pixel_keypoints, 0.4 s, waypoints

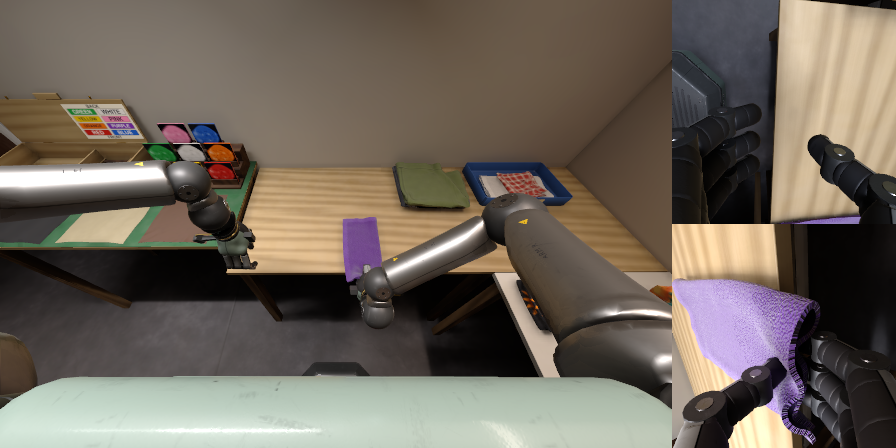R 99 174 761, 0 -14 99, 0 99 14, 1, tips 0 -7 144, 23 11 147, 0 12 149, -23 10 146. L -263 90 670, 0 50 87, 1 -87 50, 36, tips 0 28 145, 23 -26 147, 0 -26 146, -23 -26 147. Base. Head 0 52. Camera 1488, 0 -61 -79

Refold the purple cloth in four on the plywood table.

R533592493528569496528574494t500522486i500500500m500476490r500501500 L396517500414533497410555503t500500500i500500500m500499500r500500500 B500500500
